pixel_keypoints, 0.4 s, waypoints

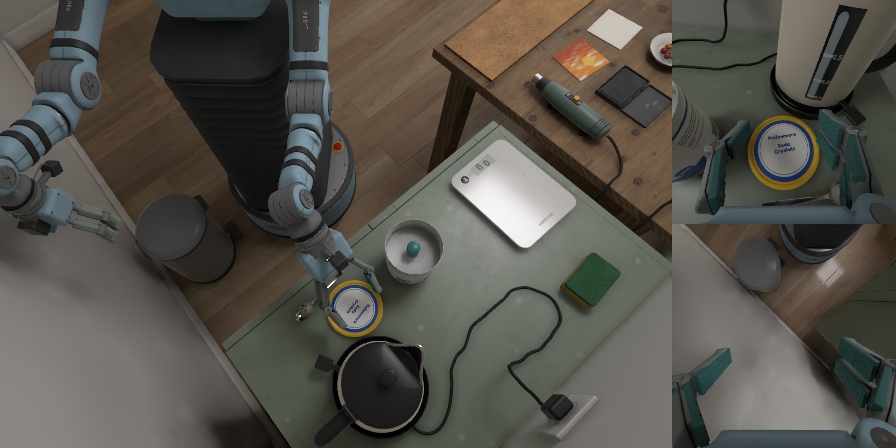R -500 13 843, 9 36 93, 99 5 -11, 120. L 39 149 803, 50 79 36, -77 60 -24, 83. Camera 874, -8 -36 -93

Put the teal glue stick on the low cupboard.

R206472500218505500282511500 L503494404510596429551554419
